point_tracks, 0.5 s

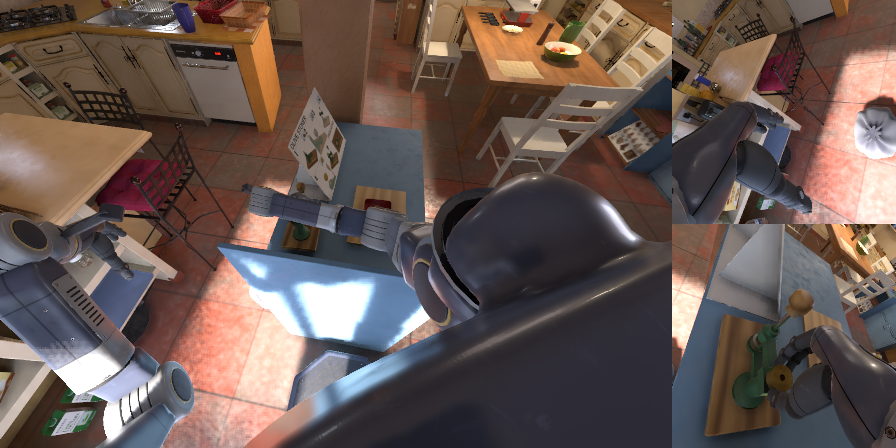R -132 -25 826, 0 56 83, 54 -69 47, 29, tips 16 24 124, 24 68 125, 6 68 125, -10 43 56, -22 42 51. L -452 62 506, 0 56 83, 58 67 -46, 96, tips 15 12 123, 21 -106 124, 4 -106 125, -13 -107 122, -28 -104 102. Base. Head -36 56. Camera 1663, 0 -56 -83
0: (291.9, 192.5, 0.726)
1: (292.5, 220.5, 0.814)
2: (301.2, 210.9, 0.837)
3: (0.016, 0.024, 0.124)
4: (0.024, 0.068, 0.125)
5: (0.006, 0.068, 0.125)
6: (-0.010, 0.043, 0.056)
7: (-0.022, 0.042, 0.051)
10: (69.5, 219.5, 0.407)
11: (126.3, 273.3, 0.480)
12: (117.0, 233.3, 0.533)
13: (0.015, 0.012, 0.123)
14: (0.021, -0.106, 0.124)
15: (0.004, -0.106, 0.125)
16: (-0.013, -0.107, 0.122)
17: (-0.028, -0.104, 0.102)
base: (0.000, 0.000, 0.000)
head: (-0.620, 0.971)

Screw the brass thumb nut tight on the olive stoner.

0: (291.6, 192.5, 0.726)
1: (293.0, 218.4, 0.819)
2: (300.9, 213.0, 0.832)
3: (0.016, 0.041, 0.121)
4: (0.023, 0.062, 0.124)
5: (0.006, 0.061, 0.123)
7: (-0.021, 0.042, 0.051)
10: (69.6, 219.4, 0.407)
11: (126.5, 273.2, 0.479)
12: (117.1, 233.1, 0.532)
head: (-0.618, 0.970)
